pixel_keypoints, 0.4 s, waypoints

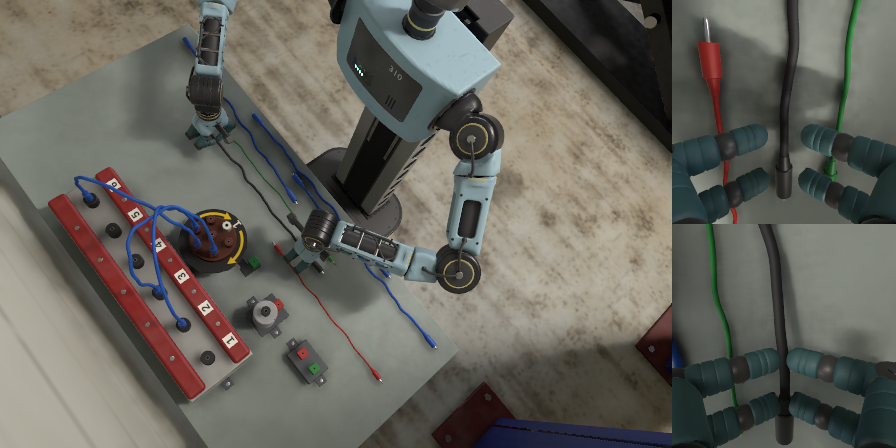R -333 -232 1351, -17 32 93, -75 56 -33, 3, tips 19 -9 109, 19 10 109, -19 10 109, -19 -10 108. L -72 81 1301, -17 32 93, 74 -59 33, 20, tips 19 18 109, 19 -18 109, -19 -18 109, -19 18 109. Base. Camera 1263, 17 -32 -93

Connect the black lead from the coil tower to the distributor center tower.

R373336500379368499374373501t500509493i500486488m500486489r500513490 L476529517477540517463556515t500501500i500499500m500499500r500500500 B500499500
